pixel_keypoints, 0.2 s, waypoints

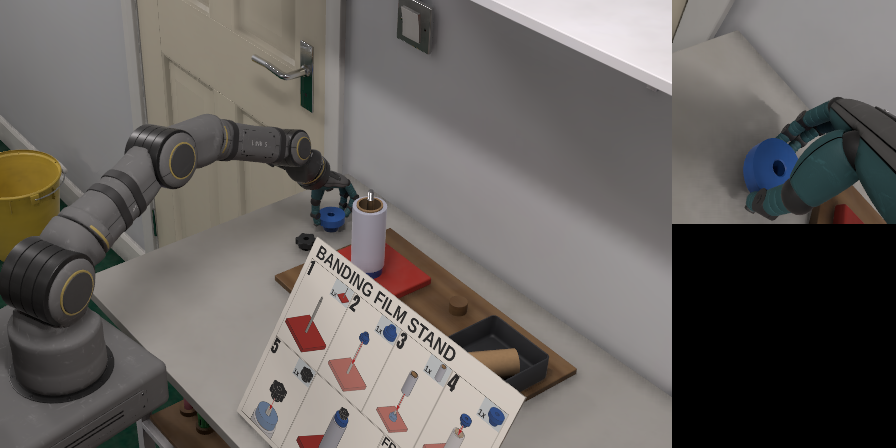R -8 -18 2098, -1 82 57, 80 -34 51, 47, tips 13 6 105, 18 65 106, 3 67 105. Camera 2050, 2 -82 -57

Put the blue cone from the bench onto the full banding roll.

R496401500485489502505476498t501522497i500488497m500494498
